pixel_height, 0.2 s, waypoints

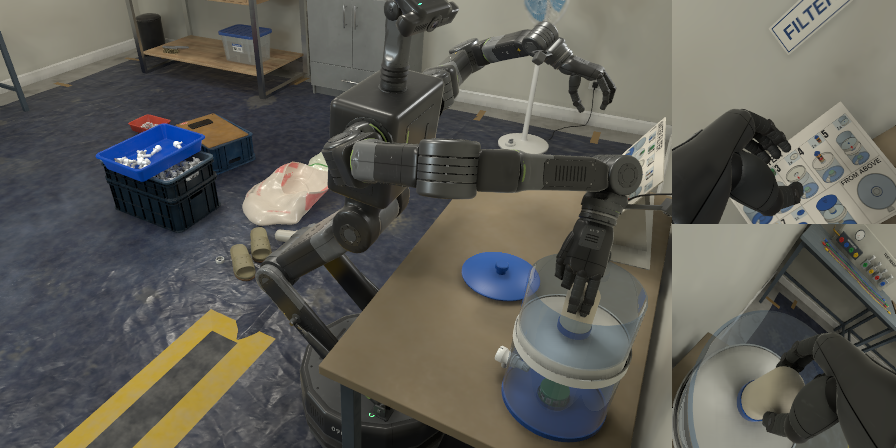R 420 662 718, 1 100 1, -53 1 -85, 46, tips 15 15 124, 24 76 125, 6 76 125, -9 41 58, -21 41 52. L 658 564 1350, 29 94 -19, -80 35 49, 38, tips 15 -21 124, 21 -73 125, 4 -74 125, -12 -73 122, -28 -76 109. Base. Camera 940, -2 56 83, 100 3 0

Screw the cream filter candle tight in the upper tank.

R581298276500516501487t500501500i500501500m500501500r500499500l500500501 L591105375500500500499t500500500i500501500m500500500r500500500l500500500
